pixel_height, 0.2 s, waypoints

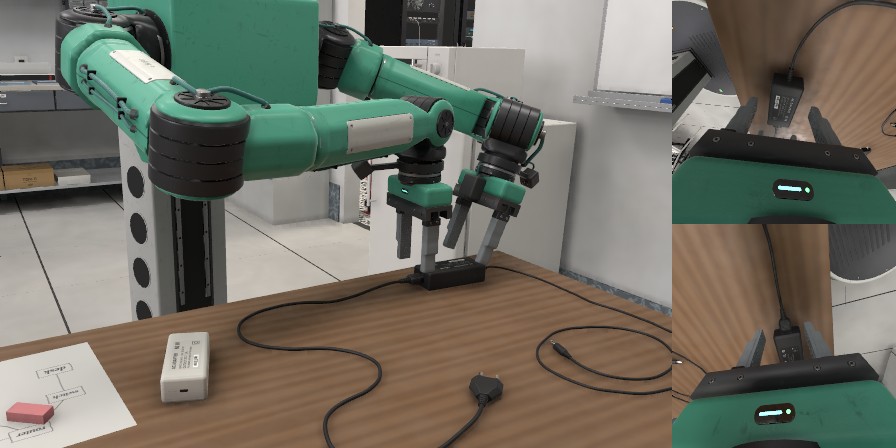R 128 308 914, 1 100 0, -43 0 90, 58. L 216 306 958, -32 94 -15, 44 0 -90, 76. Base. Camera 360, 1 27 96, 100 -2 0

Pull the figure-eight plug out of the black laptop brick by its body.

R413268032 L464258036 B500500500
